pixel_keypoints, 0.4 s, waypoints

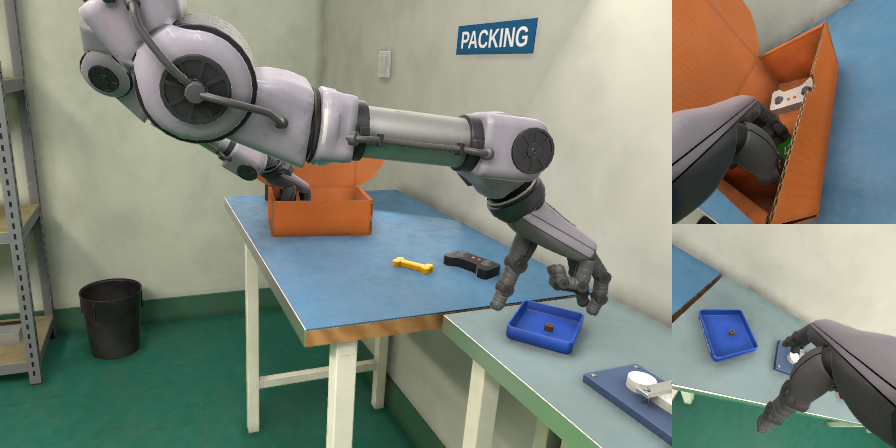R 262 97 672, -4 96 28, 100 1 8, 96, tips 15 -12 123, 26 105 124, 5 106 125, -11 40 66, -27 37 60. L -98 -6 1272, -4 96 28, -63 19 -75, 26, tips 16 -24 125, 22 -64 126, 5 -64 125, -12 -43 56, -28 -40 51. Base. Camera 377, 4 -96 -28

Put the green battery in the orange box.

R720476500t500500500r500501499l500500500 L459410496451488494466481498t500503500i500496500m500496500r500500500l500500500 B500500500
